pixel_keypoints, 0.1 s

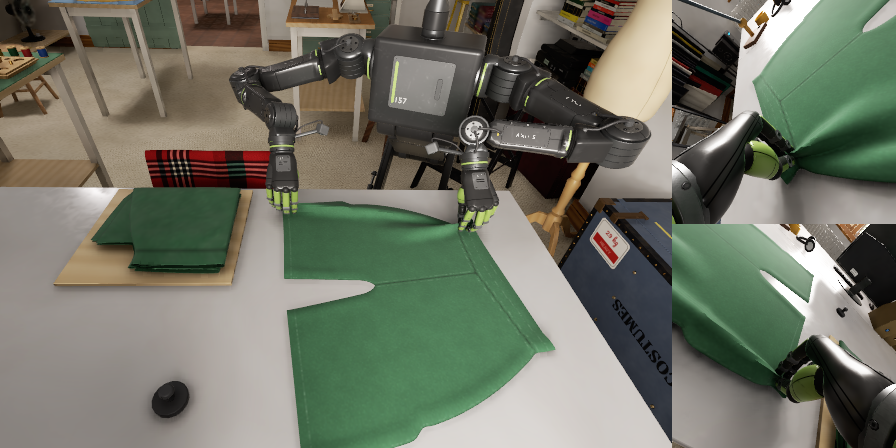R -114 -44 953, -3 75 66, 11 65 -75, 0, tips 13 40 124, 22 54 127, 4 54 126, -12 47 122, -27 49 110. L 312 2 916, -3 75 66, -13 -66 74, 1, tips 15 -36 125, 22 -51 126, 4 -53 125, -13 -47 122, -27 -49 110. Base. Camera 618, 3 -75 -66

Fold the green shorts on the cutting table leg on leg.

R452413500t507533482i497476489m501488494r500500500l500500500 L639441500625498497627503503t505461480i497522489m501510495r500501500l500500500 B497498502
